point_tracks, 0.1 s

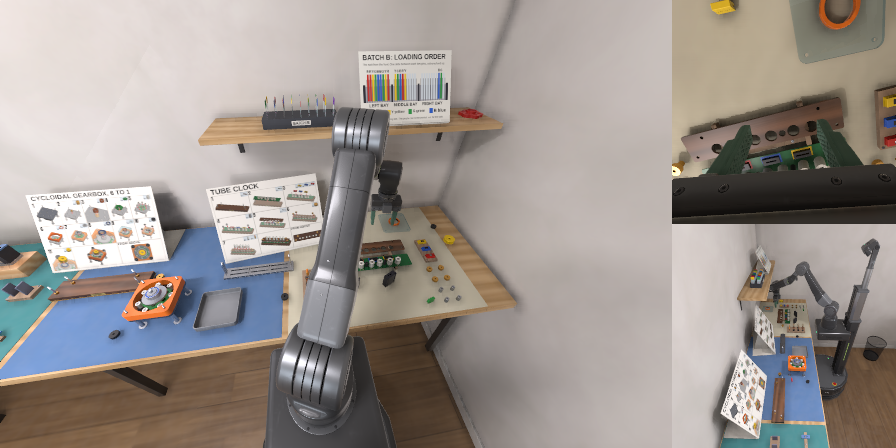R 191 -10 920, 0 75 66, 100 2 -2, 70. Base. Head -9 41. Camera 723, 0 -75 -66
0: (385.8, 196.3, 0.842)
1: (370.4, 220.3, 0.922)
2: (392.4, 220.8, 0.919)
base: (0.000, 0.000, 0.000)
head: (-0.149, 0.722)

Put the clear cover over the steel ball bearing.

0: (390.6, 192.9, 0.876)
1: (375.3, 216.2, 0.957)
2: (396.6, 216.9, 0.954)
